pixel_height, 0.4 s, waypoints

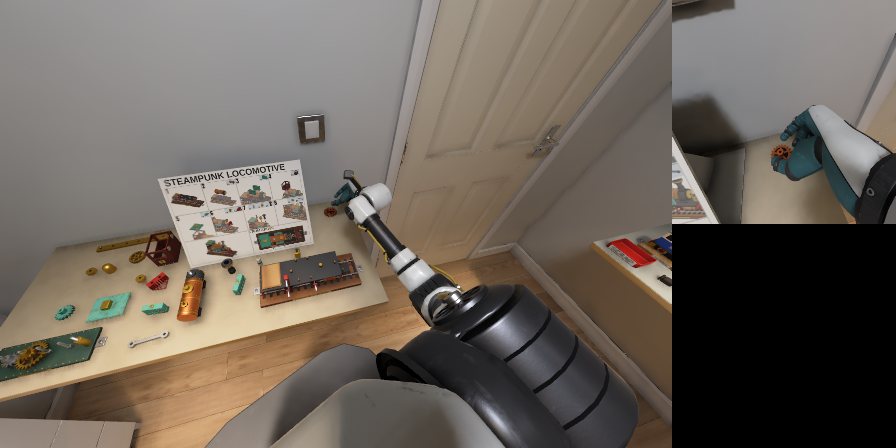R -2 570 634, -69 71 17, 25 0 97, 16, tips 15 25 124, 15 68 125, 7 44 74, -10 41 66, -21 39 60. Base. Head -34 48. Camera 677, 0 75 67, 100 0 0

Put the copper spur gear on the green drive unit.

R338203058500503500499t500500501i500500500m500499500r500500500l501500499 B500499499 E502500
